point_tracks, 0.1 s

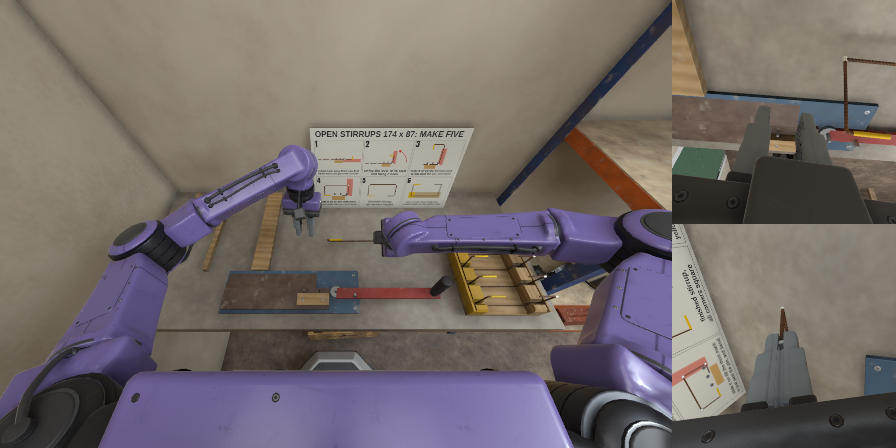R 142 46 656, 0 12 99, 0 99 -12, 3. L -90 19 654, -1 75 66, 99 8 -8, 26. Base. Head 0 55. Camera 682, 0 -57 -82
0: (394.0, 236.1, 0.537)
1: (383.3, 234.7, 0.658)
2: (383.5, 242.6, 0.655)
10: (300.5, 195.3, 0.574)
11: (312.0, 230.1, 0.652)
12: (296.7, 228.8, 0.656)
base: (0.000, 0.000, 0.000)
head: (-0.001, 0.960)

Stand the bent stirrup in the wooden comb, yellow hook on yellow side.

0: (423.2, 216.3, 0.540)
1: (407.5, 226.1, 0.658)
2: (408.1, 232.8, 0.652)
10: (277.0, 196.2, 0.547)
11: (293.1, 227.2, 0.639)
12: (277.7, 225.0, 0.643)
head: (-0.001, 0.958)
